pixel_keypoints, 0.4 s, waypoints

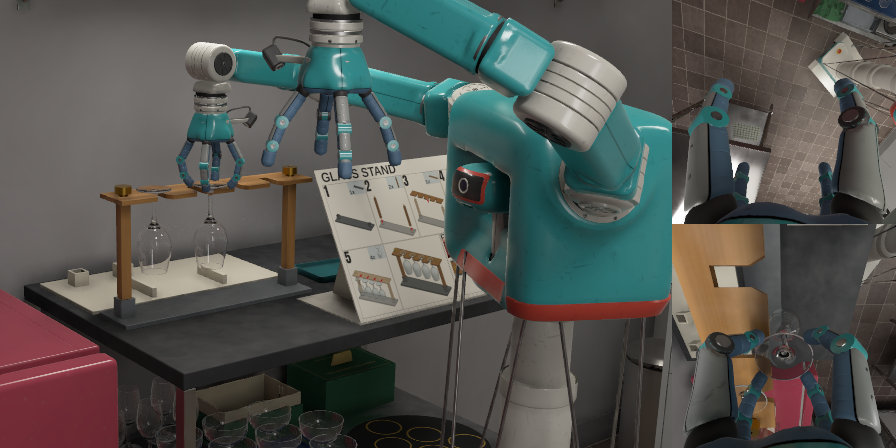R -227 -78 2026, -2 97 23, -10 23 -97, 60, tips 0 -37 123, 37 0 123, 0 37 123, -37 0 123. L -4 -77 1276, -3 97 23, -19 -24 95, 126, tips 0 73 123, 73 0 123, 0 -73 123, -73 0 123. Base. Camera 656, 3 -97 -23

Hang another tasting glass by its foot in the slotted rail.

R364334512368426508360437516t500502500i495500499m500495499r505500499 L498240500 B500500500
